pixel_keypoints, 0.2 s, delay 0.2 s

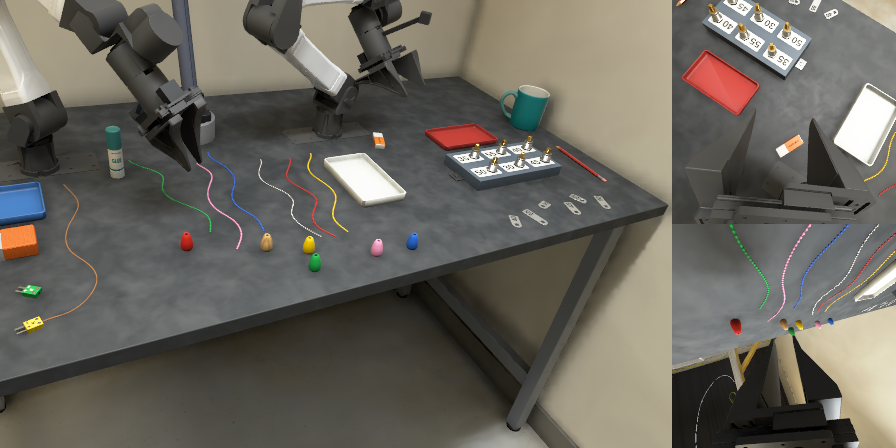R -239 -104 939, 57 79 24, 59 -59 55, 22. L 164 -296 1226, 44 87 20, -62 46 -64, 68. Camera 582, 12 -81 -57

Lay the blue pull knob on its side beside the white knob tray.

R368335588389434566408422566 L564210500569299508600280479
